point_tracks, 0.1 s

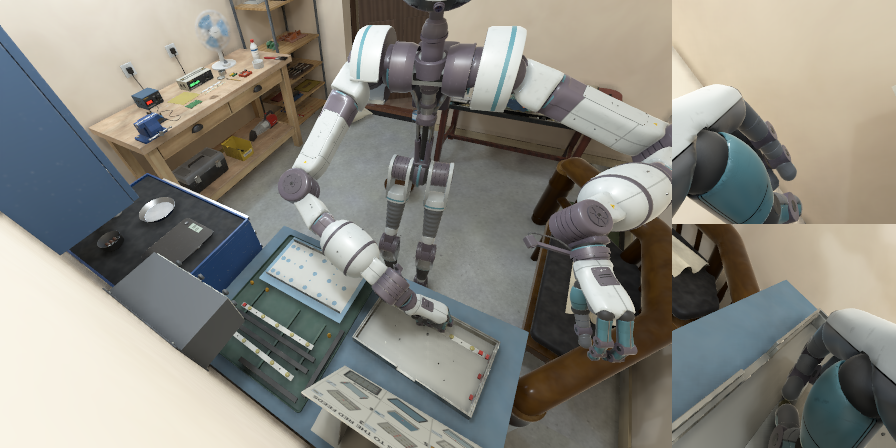R 313 336 985, 19 73 66, 93 9 -36, 0, tips 25 46 133, 27 74 136, 9 55 81. L 513 243 601, 8 96 27, 9 -27 96, 14, tips 22 -41 153, 30 -75 155, 6 -76 155. Base. Camera 992, -10 -66 -74
0: (431.4, 305.5, 0.905)
1: (427.3, 324.7, 0.988)
2: (433.7, 326.1, 0.981)
3: (0.025, 0.046, 0.133)
4: (0.027, 0.074, 0.136)
5: (0.009, 0.055, 0.081)
10: (600.8, 290.5, 0.569)
11: (585.2, 338.9, 0.618)
12: (597.8, 350.3, 0.585)
13: (0.022, -0.041, 0.153)
14: (0.030, -0.075, 0.155)
15: (0.006, -0.076, 0.155)
base: (0.000, 0.000, 0.000)

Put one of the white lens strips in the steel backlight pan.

0: (431.1, 305.3, 0.906)
1: (427.1, 324.5, 0.989)
2: (433.5, 325.8, 0.982)
3: (0.025, 0.045, 0.133)
4: (0.027, 0.075, 0.136)
10: (600.4, 290.6, 0.570)
11: (584.8, 338.8, 0.619)
12: (597.4, 350.3, 0.585)
13: (0.022, -0.040, 0.153)
14: (0.030, -0.076, 0.155)
